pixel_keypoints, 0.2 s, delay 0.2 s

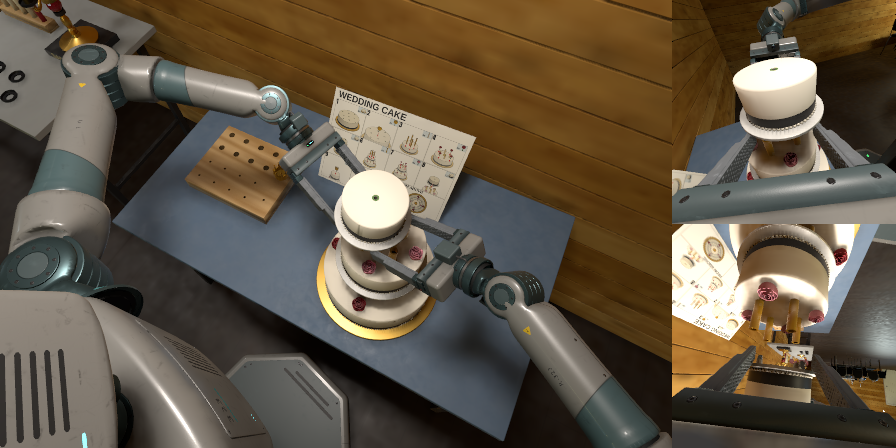R 120 28 803, -61 -32 73, -70 65 -29, 99. L 36 -46 842, 64 76 14, -70 65 -30, 100. Base. Camera 1116, -3 -44 -90

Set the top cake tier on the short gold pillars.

R619567532589505526554558530 L496416527513505528548456524 B500500500
